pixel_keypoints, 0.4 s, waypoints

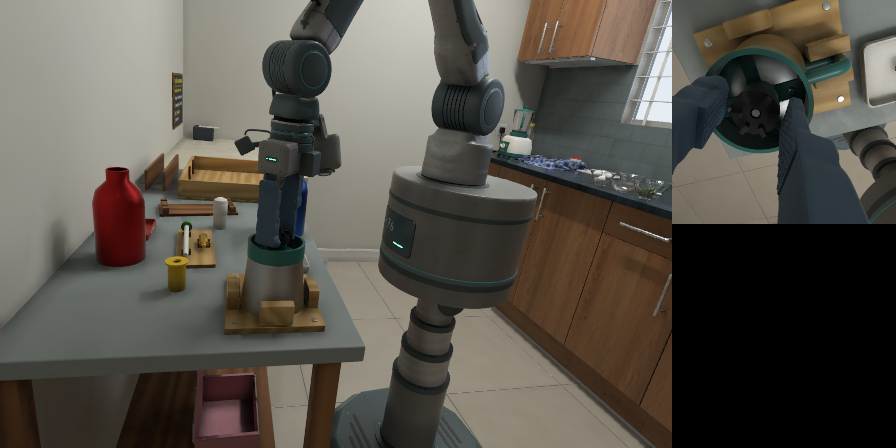R -85 12 651, -12 94 31, 32 -26 91, 45. Base. Camera 1171, 12 -94 -31

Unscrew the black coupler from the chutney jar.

R460403478434515510474515451
